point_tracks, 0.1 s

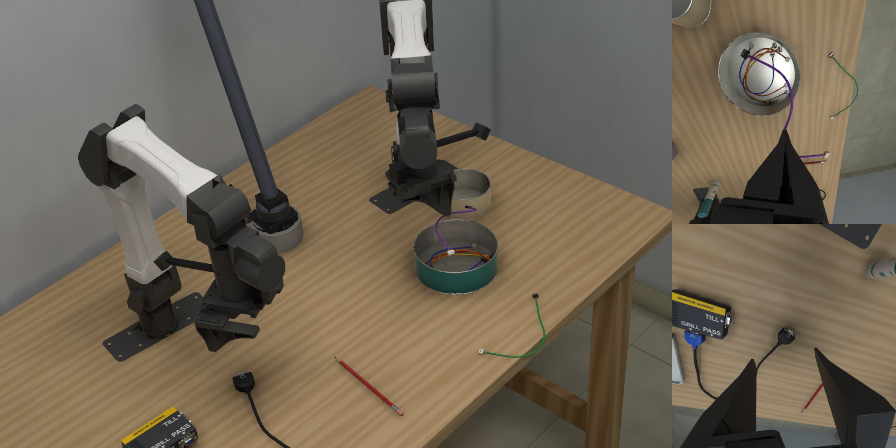R -183 168 1791, 11 78 61, 32 -61 72, 75. L 189 -25 1904, 12 86 50, 42 42 -80, 0. Camera 1336, -10 -78 -61
0: (206.9, 271.3, 1.718)
1: (208.4, 348.7, 1.756)
2: (232.0, 308.5, 1.825)
10: (441.0, 145.6, 1.843)
11: (449.0, 210.8, 1.896)
12: (443.1, 206.0, 1.912)

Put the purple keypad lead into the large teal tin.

0: (206.9, 271.2, 1.718)
1: (208.3, 348.7, 1.756)
2: (232.1, 308.5, 1.825)
10: (438.2, 155.0, 1.844)
11: (446.1, 219.9, 1.896)
12: (440.2, 215.1, 1.912)
